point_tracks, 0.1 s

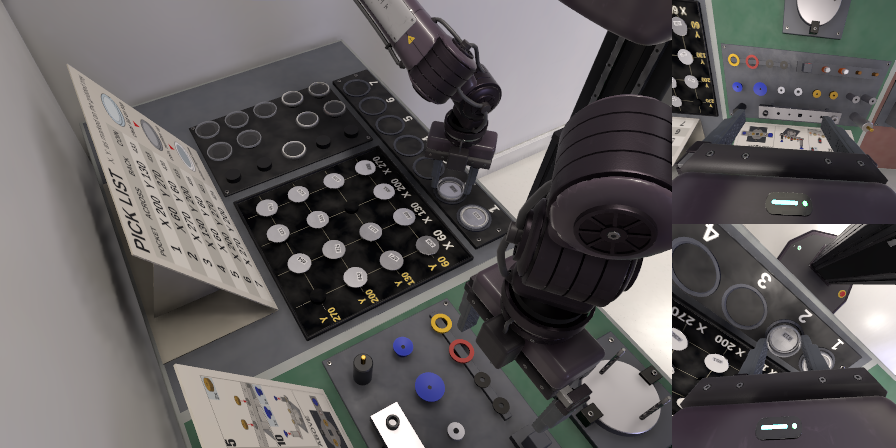R 214 -75 953, 2 62 79, 96 22 -19, 49. L 172 146 525, 2 62 79, 47 69 -55, 110. Base. Camera 742, -2 -62 -79
0: (462.3, 133.3, 0.858)
1: (432.2, 178.4, 0.959)
2: (469.6, 186.1, 0.946)
10: (537.6, 309.2, 0.430)
11: (548.4, 424.0, 0.489)
12: (464.7, 316.0, 0.560)
base: (0.000, 0.000, 0.000)

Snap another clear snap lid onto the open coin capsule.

0: (461.9, 135.6, 0.862)
1: (434.7, 181.0, 0.962)
2: (466.8, 187.5, 0.951)
10: (537.8, 308.9, 0.430)
11: (548.5, 423.9, 0.489)
12: (464.8, 315.9, 0.561)
